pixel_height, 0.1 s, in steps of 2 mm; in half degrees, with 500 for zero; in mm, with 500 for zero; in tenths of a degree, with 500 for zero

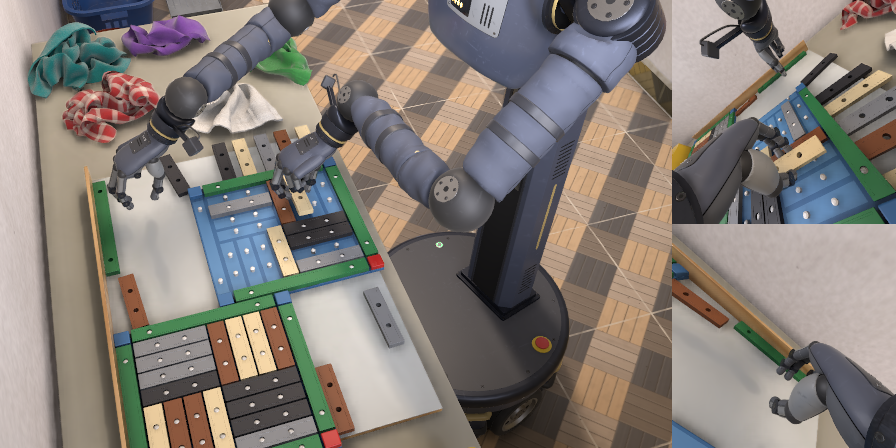R -368 1011 997, -7 100 -3, -91 -8 -40, 33, tips 15 23 125, 24 71 126, 6 71 126, -10 40 66, -22 39 59. L -75 1010 1020, -5 100 -2, 94 5 33, 23, tips 15 -28 124, 24 -66 126, 6 -66 125, -11 -43 56, -22 -42 51. Base. Camera 1810, 0 74 68, 100 0 0

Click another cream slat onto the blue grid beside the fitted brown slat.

R134199395500511502501t500501500i500500500m500501500r500500500l500500499 L294187396500501501485t501489497i499507498m500505498r500500500l501501501 B500500500
